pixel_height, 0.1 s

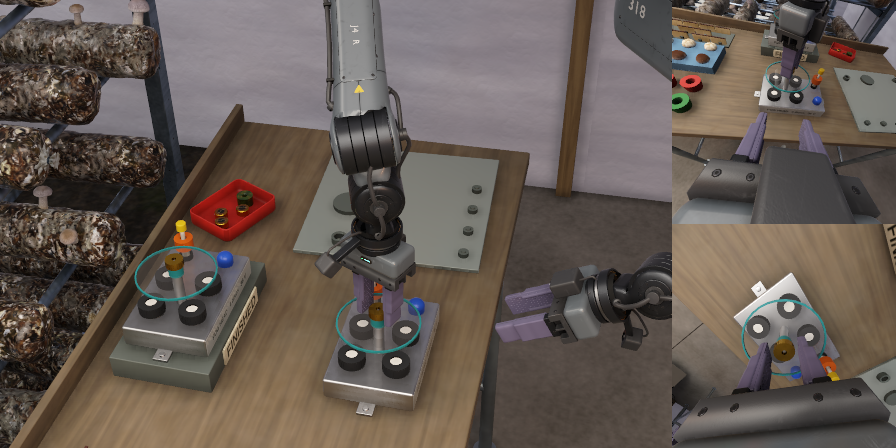R 16 989 1077, 0 100 0, -77 0 63, 38. L 195 949 1007, -81 50 30, 35 0 94, 48. Base. Camera 1111, -3 61 79, 100 5 0

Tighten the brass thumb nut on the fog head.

R378308122500448500500 L512317162 B500500500
